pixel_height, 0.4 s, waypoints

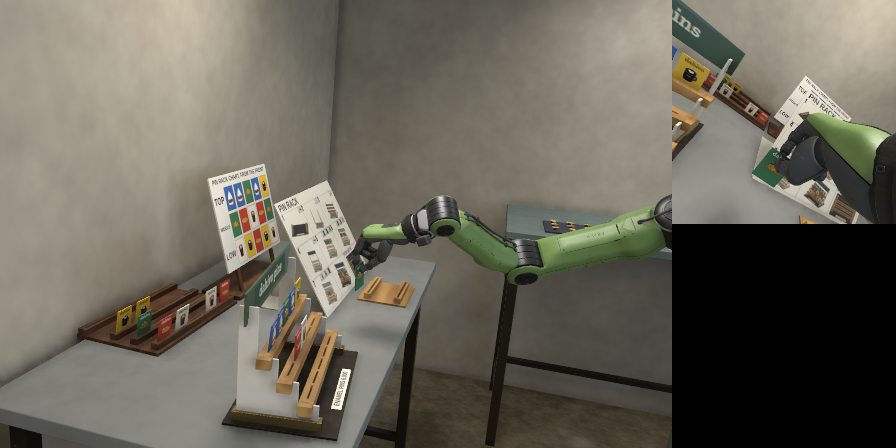R 91 402 1271, -29 93 21, -86 -35 37, 0, tips 21 48 121, 21 60 125, 5 35 76, -9 33 67. Base. Camera 552, 2 23 97, 100 -7 0

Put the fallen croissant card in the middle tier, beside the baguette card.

R363267150500500500500t501506497i500493498m500499501r500499499 B610510608
